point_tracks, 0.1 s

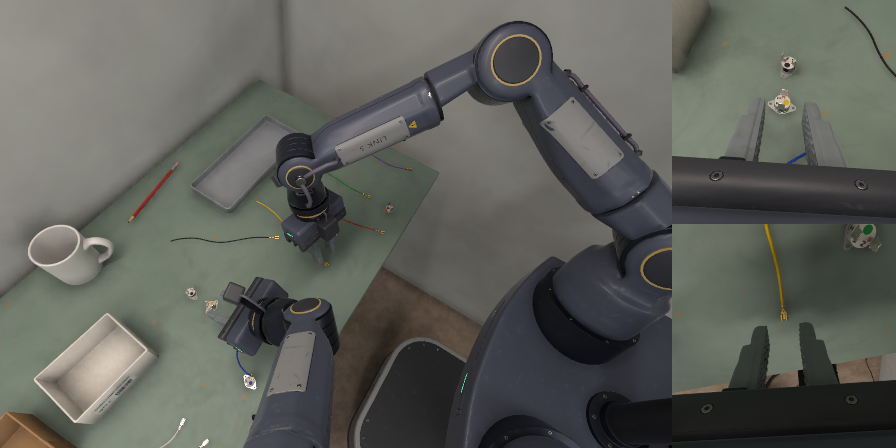R -24 55 726, 15 67 73, 68 -60 42, 24. L -200 144 652, -75 0 66, 43 -76 49, 30. Camera 1548, 8 -50 -86
0: (310.9, 208.5, 0.639)
1: (314.9, 258.6, 0.717)
2: (330.6, 244.2, 0.735)
10: (263.5, 316.6, 0.573)
11: (228.9, 293.0, 0.664)
12: (212.4, 317.7, 0.640)

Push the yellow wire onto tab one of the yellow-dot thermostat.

0: (311.2, 211.4, 0.646)
1: (316.4, 259.1, 0.726)
2: (328.7, 247.7, 0.741)
10: (260.2, 316.7, 0.583)
11: (225.8, 293.9, 0.673)
12: (210.4, 316.8, 0.650)
